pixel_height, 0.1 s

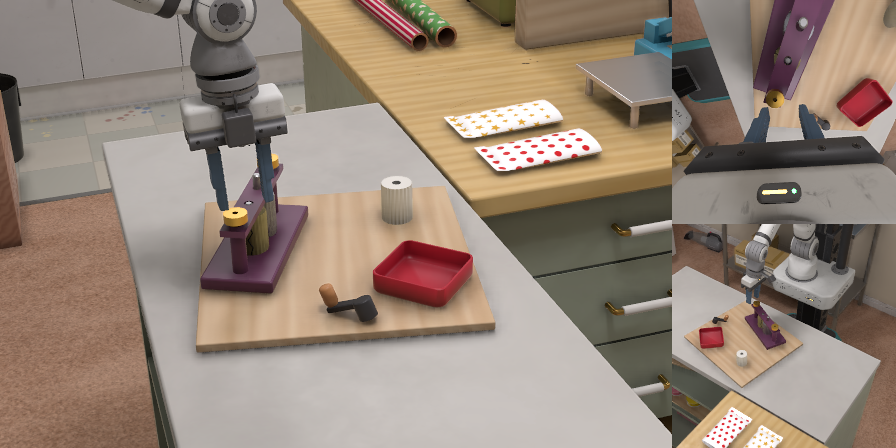R -130 569 1165, 5 100 -2, 97 -5 25, 42. Camera 708, -2 47 88, 100 4 0

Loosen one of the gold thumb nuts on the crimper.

R234192137503516504500
